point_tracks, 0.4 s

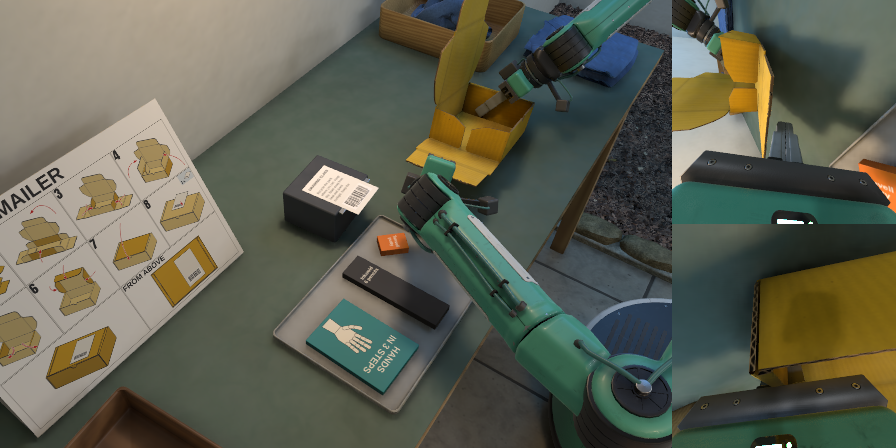R 322 -251 1340, -65 46 61, -46 40 -79, 9. L 169 -75 1090, 17 -23 96, -30 91 27, 0. Base. Camera 838, 1 -67 -74
0: (528.5, 75.0, 1.267)
1: (484.1, 106.5, 1.352)
2: (480.5, 109.8, 1.329)
10: (429.2, 192.8, 0.975)
11: (428.5, 185.9, 1.093)
12: (432.4, 175.4, 1.087)
base: (0.000, 0.000, 0.000)

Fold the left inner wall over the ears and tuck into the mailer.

0: (525.8, 82.2, 1.265)
1: (482.1, 110.5, 1.355)
2: (479.1, 114.1, 1.340)
10: (434.9, 187.9, 0.982)
11: (430.3, 183.3, 1.101)
12: (435.2, 170.5, 1.095)
